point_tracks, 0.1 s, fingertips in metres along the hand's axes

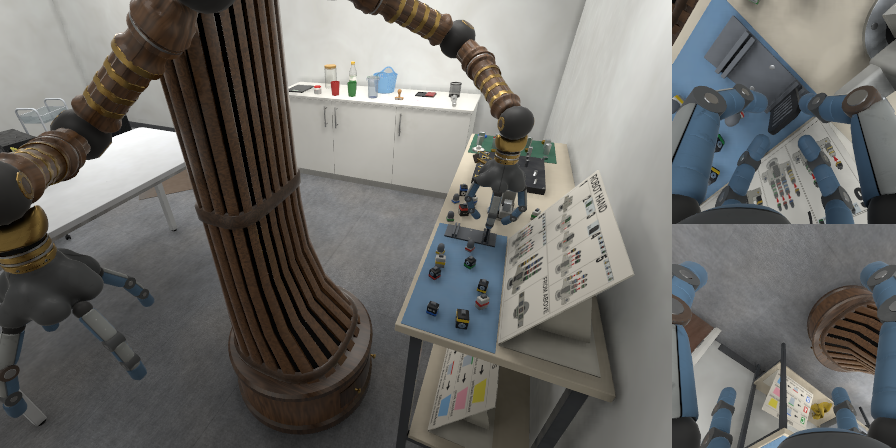R -401 197 568, 3 83 56, 43 -52 74, 195, tips 0 -110 179, 109 0 179, 0 109 179, -109 0 179. L 463 -23 1039, 3 82 57, 42 -53 74, 54, tips 0 36 179, 38 0 179, 0 -37 179, -38 0 179. Base. Camera 1448, -3 -83 -56
0: (53.1, 291.0, 0.500)
1: (16.1, 403.5, 0.488)
2: (144.1, 298.8, 0.647)
3 thumb: (0.000, -0.110, 0.179)
4 index: (0.109, 0.000, 0.179)
5 middle: (0.000, 0.109, 0.179)
6 ring: (-0.109, 0.000, 0.179)
10: (499.6, 179.4, 0.971)
11: (491.4, 209.3, 1.066)
12: (489.0, 221.9, 1.012)
13 thumb: (0.000, 0.036, 0.179)
14 index: (0.038, 0.000, 0.179)
15 middle: (0.000, -0.037, 0.179)
16 ring: (-0.038, 0.000, 0.179)
base: (0.000, 0.000, 0.000)

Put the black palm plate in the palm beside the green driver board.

10: (498.5, 183.6, 0.978)
11: (490.2, 214.4, 1.066)
12: (488.4, 223.8, 1.026)
13 thumb: (0.000, 0.030, 0.179)
14 index: (0.033, 0.000, 0.179)
15 middle: (0.000, -0.032, 0.179)
16 ring: (-0.033, 0.000, 0.179)
